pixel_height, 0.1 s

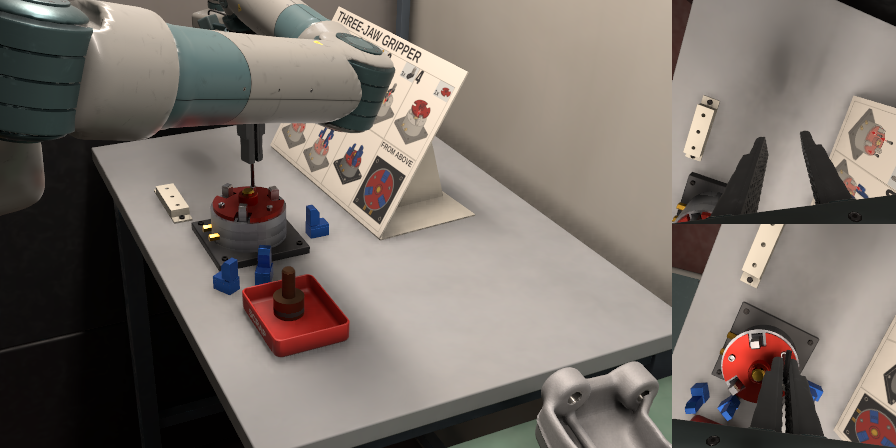R -125 599 1330, 0 100 -1, 74 0 67, 4. L -179 587 1539, 0 100 0, 58 0 81, 39. Base. Camera 735, 1 48 88, 100 -1 0

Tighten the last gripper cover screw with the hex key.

R251153136500500500496 L230098148500500500500 B500500500
